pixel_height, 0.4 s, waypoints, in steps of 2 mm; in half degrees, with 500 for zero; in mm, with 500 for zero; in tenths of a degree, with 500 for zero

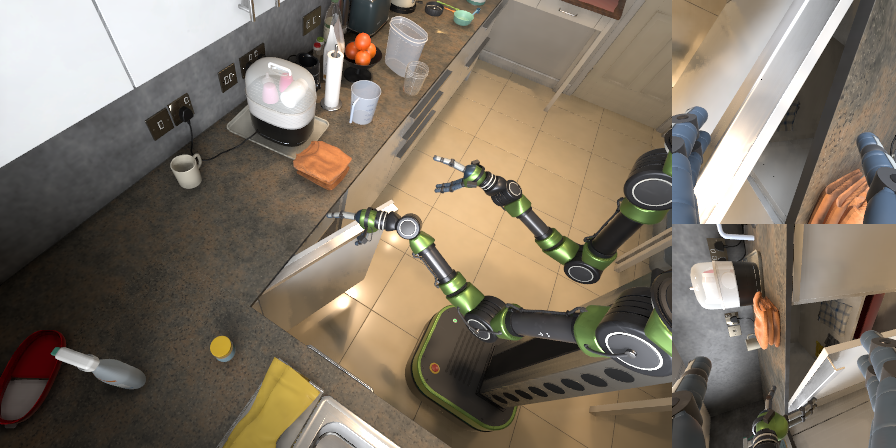R 442 881 793, -87 36 34, 35 93 -11, 126, tips 0 -75 145, 12 74 147, -12 74 147. L 117 979 611, -57 79 21, -74 -61 27, 126, tips 0 75 145, 12 -74 147, -12 -74 147. Base. Camera 1903, 7 84 54, 100 -9 0

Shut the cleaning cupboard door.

R438173511500500500499t500500500i500500500m500499501 L338221462501504502500t500500500i500500500m500500500 B500500500
